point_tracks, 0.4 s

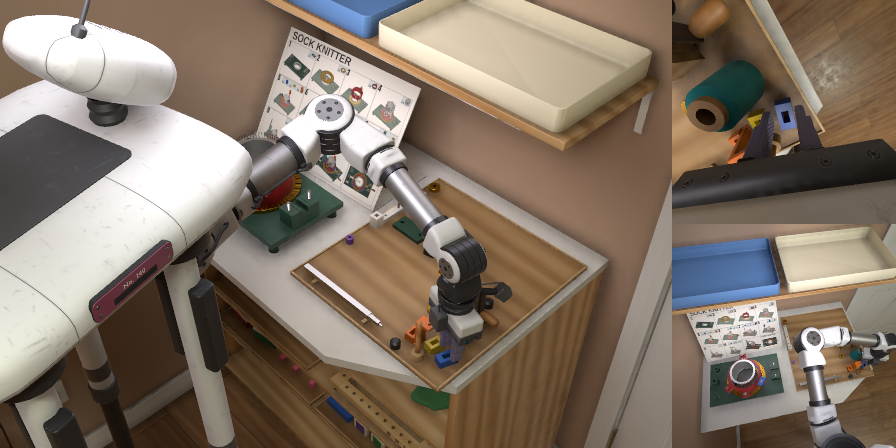R 213 229 1459, 1 75 66, 39 60 -70, 28. Base. Camera 1179, -2 -75 -66
0: (455.7, 302.1, 1.380)
1: (443.6, 337.4, 1.476)
2: (456.5, 356.0, 1.442)
base: (0.000, 0.000, 0.000)

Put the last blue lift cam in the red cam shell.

0: (453.9, 307.7, 1.389)
1: (442.5, 342.6, 1.485)
2: (455.3, 361.0, 1.452)
